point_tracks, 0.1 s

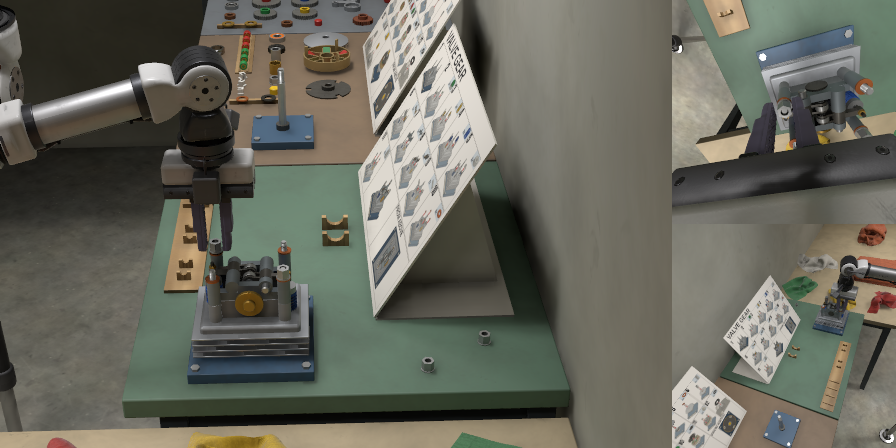R -156 20 1430, 2 86 51, 100 -2 0, 20. Base. Camera 890, -1 -86 -51
0: (206.7, 155.8, 1.368)
1: (198.2, 239.0, 1.430)
2: (229.3, 238.5, 1.430)
base: (0.000, 0.000, 0.000)

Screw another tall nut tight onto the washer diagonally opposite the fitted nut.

0: (207.0, 156.0, 1.369)
1: (206.3, 239.1, 1.430)
2: (221.8, 238.8, 1.430)
